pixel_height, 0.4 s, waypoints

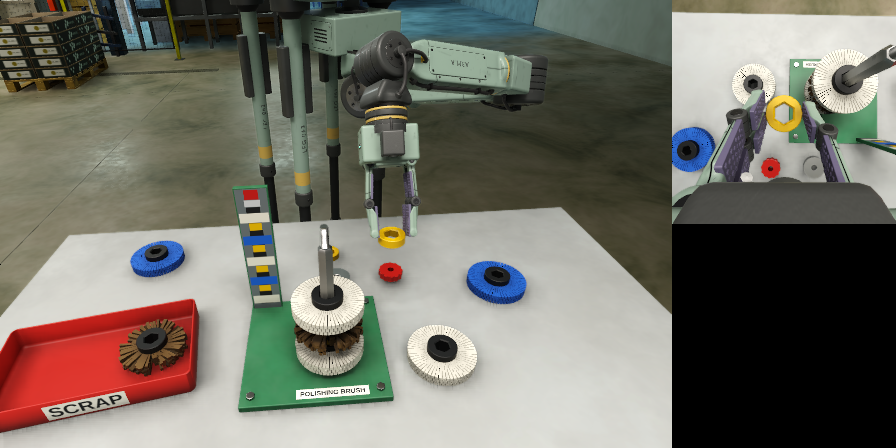R 76 346 532, 4 86 -50, -100 0 -8, 40. Base. Camera 563, -1 54 84, 100 3 0

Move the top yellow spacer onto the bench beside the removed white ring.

R419270094501501500491 B500500500
